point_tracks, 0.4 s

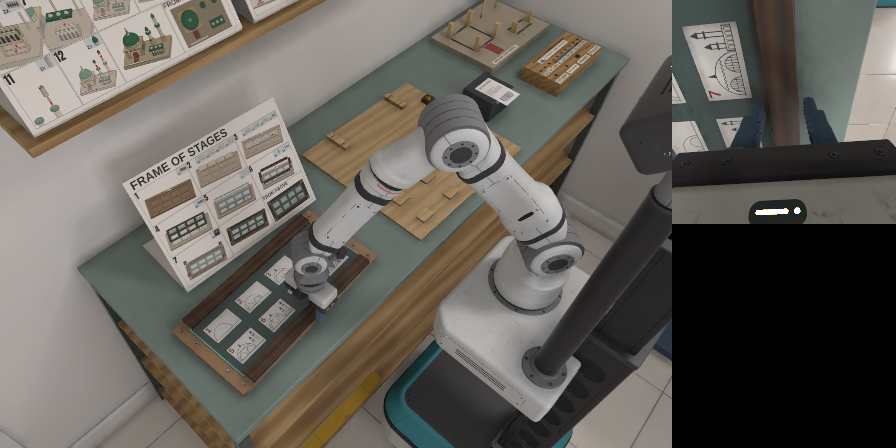R -56 196 1244, -2 62 78, 77 51 -38, 42. Base. Camera 1129, 2 -62 -78
0: (309.7, 280.8, 1.151)
1: (300.2, 301.8, 1.256)
2: (320.8, 317.2, 1.233)
base: (0.000, 0.000, 0.000)

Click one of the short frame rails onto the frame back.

0: (313.2, 266.0, 1.132)
1: (302.8, 288.3, 1.238)
2: (324.8, 304.4, 1.214)
